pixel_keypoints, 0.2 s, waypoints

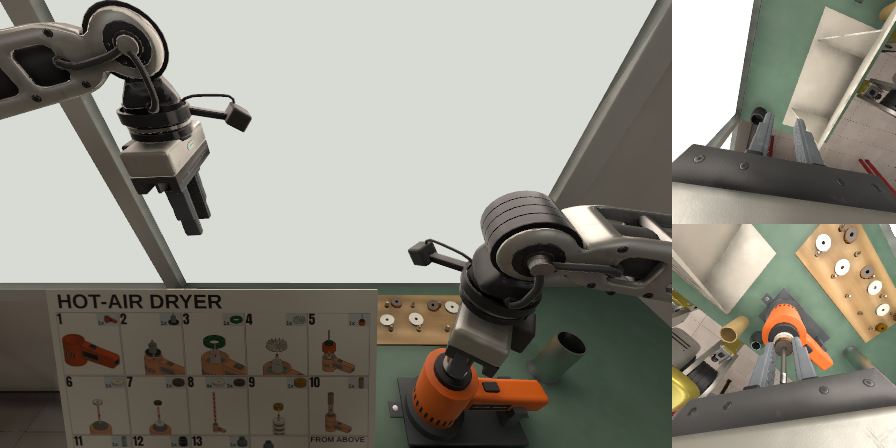R 164 177 358, 0 80 60, 53 -51 68, 23. L -198 -8 385, 0 80 61, 8 60 -79, 28. Base. Head 9 37. Camera 1358, 0 -80 -61

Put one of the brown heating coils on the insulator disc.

R650616512618716520623685501 L329365500355506500366476500 B500500500
